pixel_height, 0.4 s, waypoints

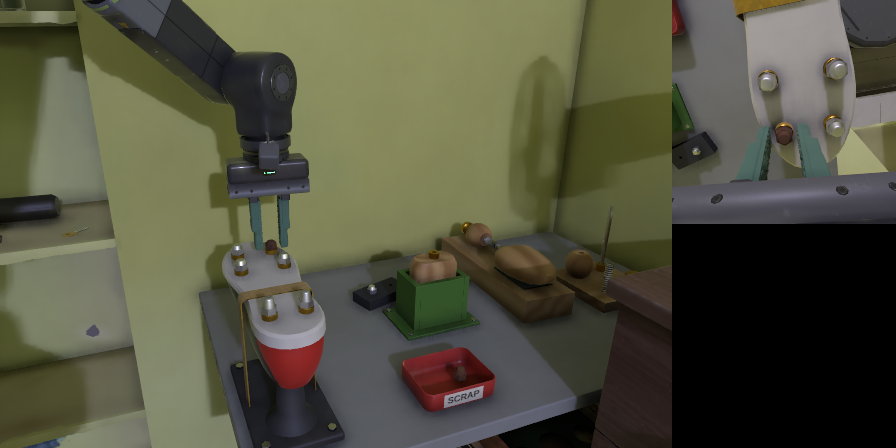R -99 287 703, 0 100 0, -96 0 -26, 25. Camera 479, 0 35 94, 100 1 0

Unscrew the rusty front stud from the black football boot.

R270238193500603500500
